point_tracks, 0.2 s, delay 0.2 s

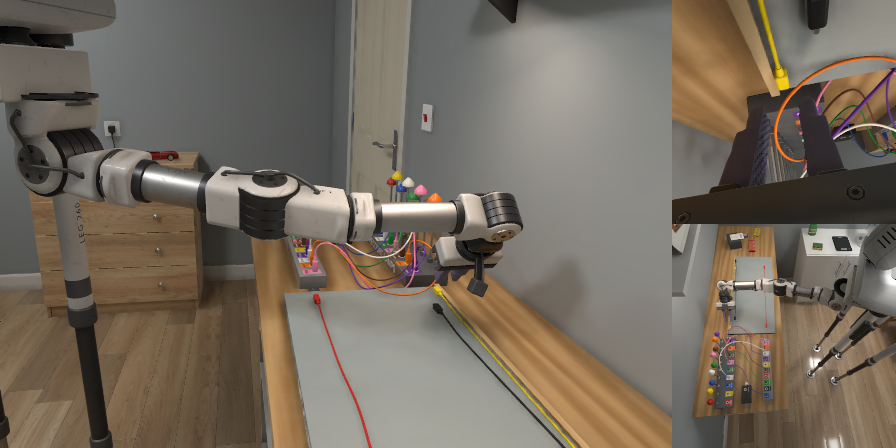R 219 100 1002, -17 50 85, -98 4 -22, 24. Base. Camera 442, 3 -96 -28
0: (471.1, 245.9, 0.900)
1: (456.9, 273.2, 1.007)
2: (436.3, 274.5, 0.997)
base: (0.000, 0.000, 0.000)

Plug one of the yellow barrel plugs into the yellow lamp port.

0: (470.6, 248.7, 0.902)
1: (456.7, 276.0, 1.008)
2: (436.1, 277.4, 0.999)
